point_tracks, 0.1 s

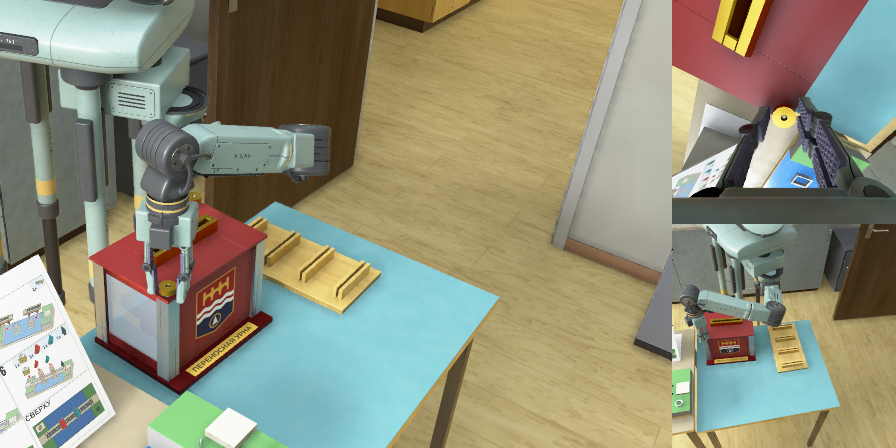R -268 96 1308, -11 83 54, 99 13 -1, 36. Base. Camera 1795, 11 -83 -54
0: (166.7, 220.3, 1.243)
1: (149.5, 280.7, 1.308)
2: (184.2, 285.5, 1.308)
base: (0.000, 0.000, 0.000)

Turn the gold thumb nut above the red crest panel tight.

0: (166.7, 219.8, 1.242)
1: (149.3, 285.1, 1.297)
2: (184.2, 280.1, 1.318)
